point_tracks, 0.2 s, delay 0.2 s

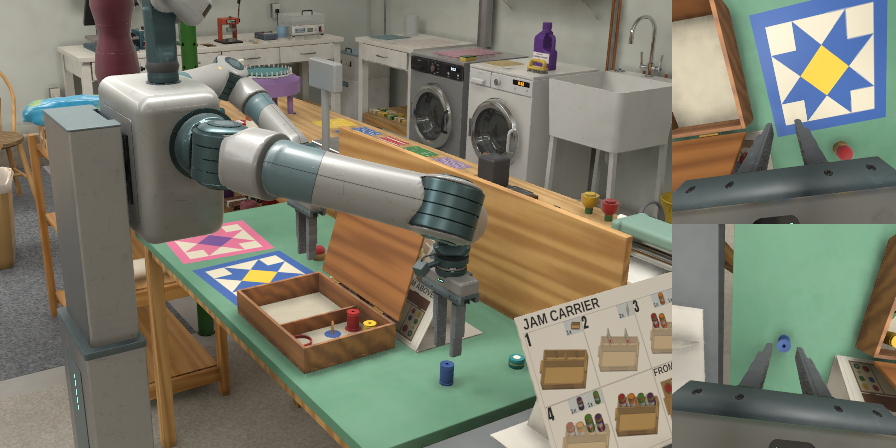R 231 251 1738, 1 94 34, -50 -29 82, 43. L -78 74 2232, 0 94 34, -50 -29 82, 40. Base. Camera 913, 0 -94 -34
0: (448.8, 291.1, 1.698)
1: (455.9, 350.3, 1.713)
2: (437.4, 337.8, 1.764)
10: (305.1, 208.2, 2.192)
11: (300.5, 247.3, 2.257)
12: (311.2, 254.4, 2.208)
base: (0.000, 0.000, 0.000)

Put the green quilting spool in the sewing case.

0: (449.0, 291.2, 1.698)
1: (456.1, 350.3, 1.712)
2: (437.6, 337.9, 1.764)
10: (330.9, 197.7, 2.278)
11: (325.9, 235.7, 2.344)
12: (336.6, 242.3, 2.295)
